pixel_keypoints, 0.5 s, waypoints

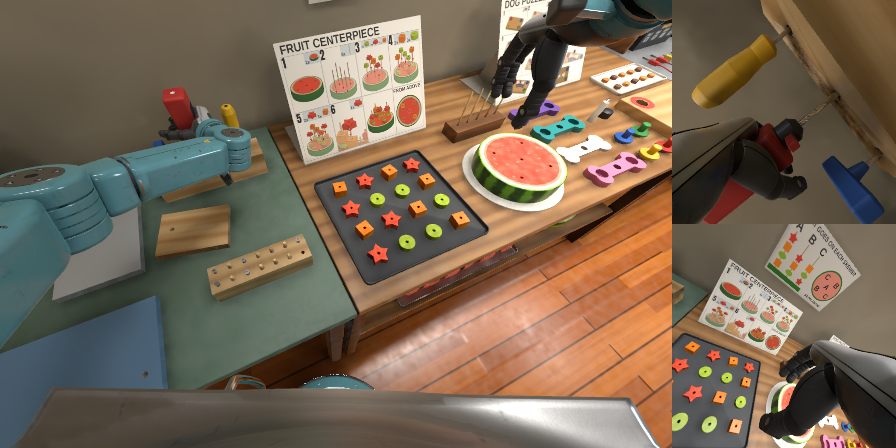R 247 -172 385, 0 57 82, 2 -82 57, 58, tips 15 10 124, 21 83 125, 4 83 125. L -384 -227 623, -99 -1 12, -7 84 -53, 0, tips 20 -24 125, 20 -40 107, 6 -31 87. Base. Camera 1366, 0 -56 -83

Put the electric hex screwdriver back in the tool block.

R732160497683345495663295501t500500500i500500500m500500500 L381348498330357496334345502t502480497i500506496m500506485 B500500500
